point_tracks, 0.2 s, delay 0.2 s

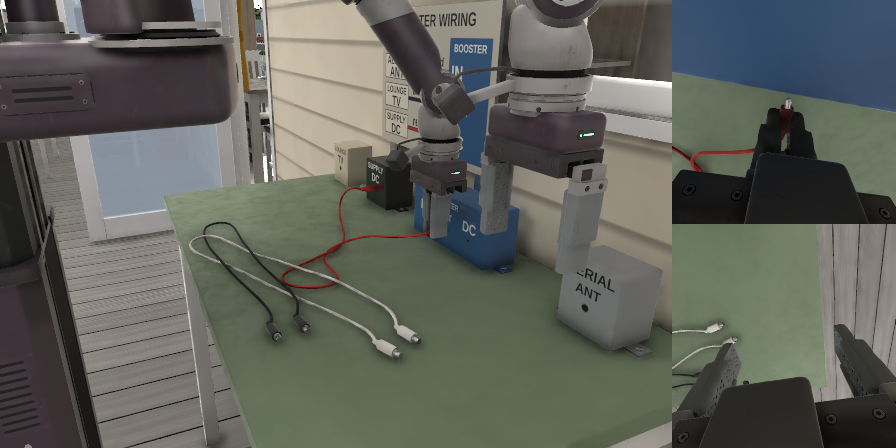R 186 13 507, 2 94 35, 39 31 -86, 94. L 167 7 893, 2 94 35, 39 32 -87, 10. Base. Camera 1145, -2 -94 -35
0: (543.7, 110.4, 0.465)
1: (490.3, 218.7, 0.556)
2: (575.6, 259.2, 0.457)
10: (437.5, 157.6, 0.850)
11: (439.2, 230.2, 0.879)
12: (429.3, 224.4, 0.906)
base: (0.000, 0.000, 0.000)

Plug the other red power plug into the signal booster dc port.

0: (543.7, 110.6, 0.465)
1: (490.5, 218.9, 0.556)
2: (575.8, 259.4, 0.457)
10: (450.4, 169.5, 0.838)
11: (450.2, 241.7, 0.871)
12: (443.4, 237.6, 0.888)
